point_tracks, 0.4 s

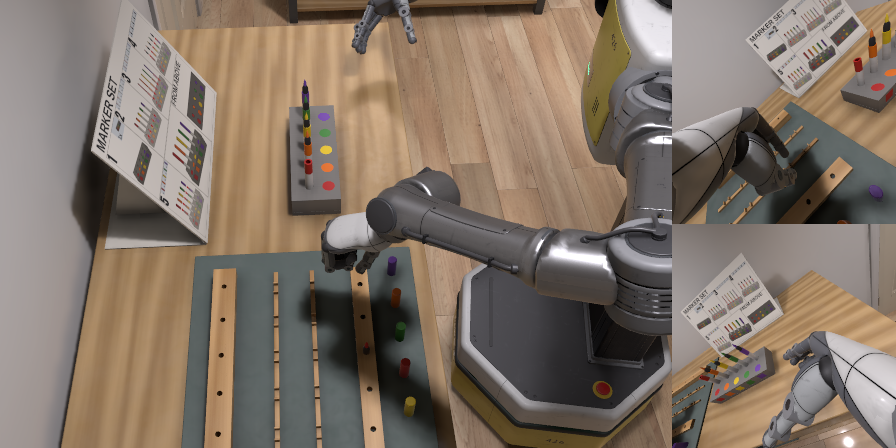R 101 -386 1587, -10 97 -22, -88 2 47, 104, tips 9 -10 133, 25 112 135, 6 113 135, -11 113 131. L 22 67 1241, 0 62 78, 98 14 -10, 9, tips 16 -32 134, 17 -69 136, 7 -47 80, -11 -43 71. Base. Camera 1145, 0 -62 -78
0: (387.7, -12.2, 1.614)
1: (410.4, 35.2, 1.559)
2: (356.5, 43.0, 1.616)
3: (0.009, -0.010, 0.133)
4: (0.025, 0.112, 0.135)
5: (0.006, 0.113, 0.135)
6: (-0.011, 0.113, 0.131)
10: (349.7, 217.7, 1.147)
11: (357.0, 264.9, 1.239)
12: (339.5, 262.4, 1.242)
13: (0.016, -0.032, 0.134)
14: (0.017, -0.069, 0.136)
15: (0.007, -0.047, 0.080)
16: (-0.011, -0.043, 0.071)
base: (0.000, 0.000, 0.000)

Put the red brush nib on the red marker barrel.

0: (387.7, -12.2, 1.614)
1: (410.3, 35.4, 1.558)
2: (356.5, 43.1, 1.616)
5: (0.007, 0.113, 0.135)
10: (364.6, 279.7, 1.121)
11: (371.3, 322.6, 1.214)
12: (353.2, 320.6, 1.216)
14: (0.017, -0.068, 0.136)
16: (-0.011, -0.044, 0.071)
